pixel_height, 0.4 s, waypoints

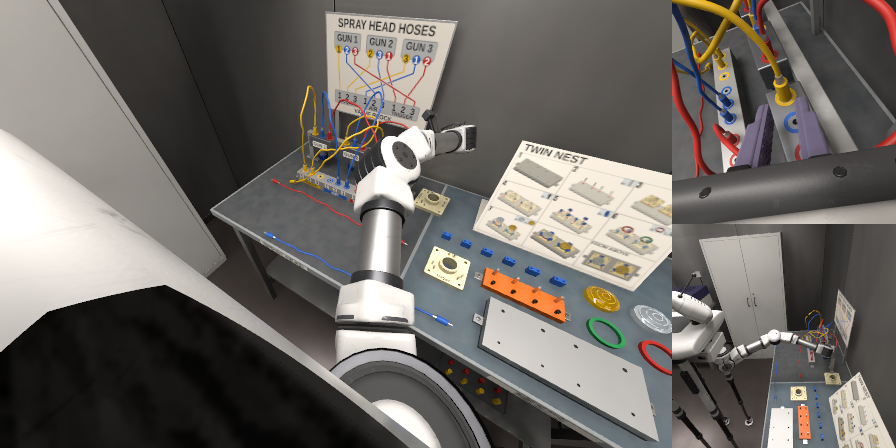R 201 411 708, -64 49 59, 69 1 73, 22. Base. Camera 595, 0 75 67, 100 0 0

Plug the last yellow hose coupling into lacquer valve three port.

R409140234490513506500 B500500500
